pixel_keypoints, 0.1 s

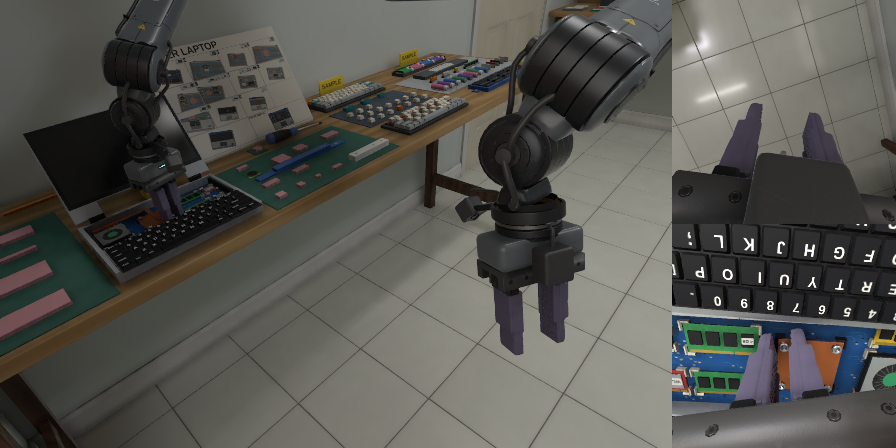R -336 -25 854, 8 83 55, -52 51 -69, 16. L 219 122 468, 16 95 27, -96 21 -18, 41. Base. Camera 446, -8 -83 -55

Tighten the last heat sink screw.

R316400500339477494331484506 L690510500 B500500500
